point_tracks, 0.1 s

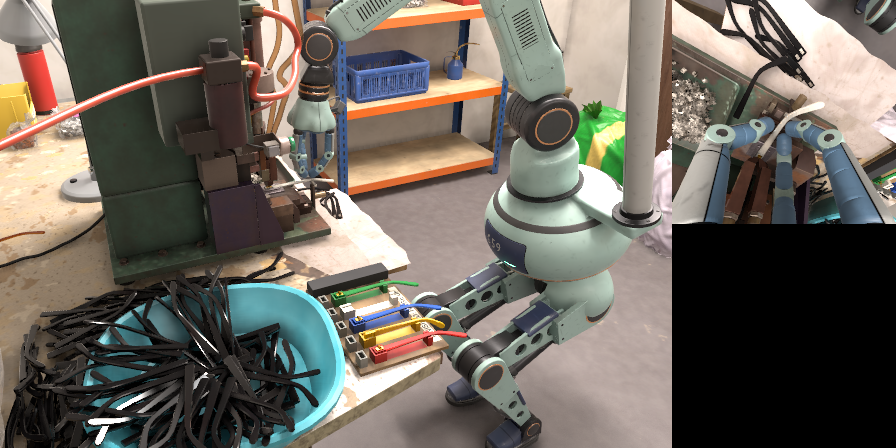R -59 -111 1198, -10 89 45, 39 45 -80, 12, tips 0 -21 146, 9 5 147, -8 5 147. Base. Camera 593, -3 -87 -49
0: (311.0, 111.2, 1.144)
1: (303.5, 165.6, 1.210)
2: (309.0, 171.4, 1.185)
3: (0.000, -0.021, 0.146)
4: (0.009, 0.005, 0.147)
5: (-0.008, 0.005, 0.147)
base: (0.000, 0.000, 0.000)

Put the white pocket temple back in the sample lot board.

0: (311.2, 112.2, 1.139)
1: (303.7, 166.9, 1.205)
2: (309.2, 172.6, 1.180)
3: (0.000, -0.022, 0.147)
4: (0.008, 0.005, 0.146)
